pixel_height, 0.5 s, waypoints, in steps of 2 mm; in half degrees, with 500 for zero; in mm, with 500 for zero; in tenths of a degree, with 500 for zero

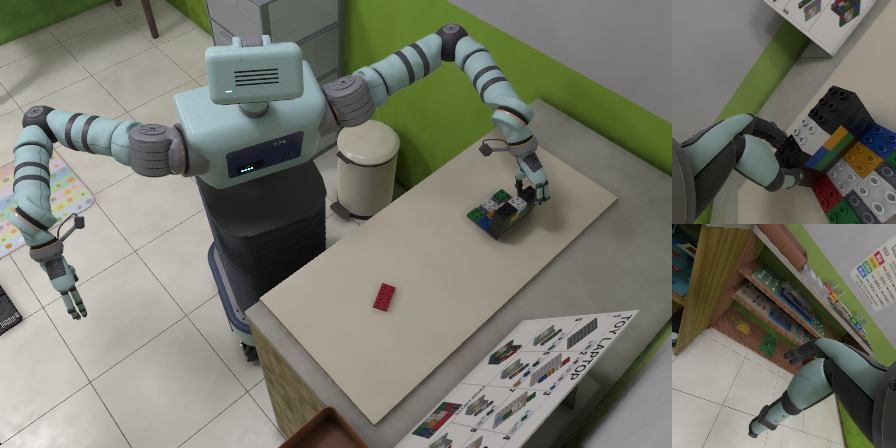R -577 1069 603, 0 100 0, 41 0 -91, 81, tips 13 -10 103, 18 89 104, 3 90 105. L 453 987 827, 8 100 0, -61 5 79, 30, tips 12 -19 104, 20 -61 105, 6 -61 105. Base. Camera 1892, 0 80 60, 100 0 0

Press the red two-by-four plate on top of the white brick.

R077295411500500500500 L527195452500500500510t501506500i500495500m500495500 B500500500
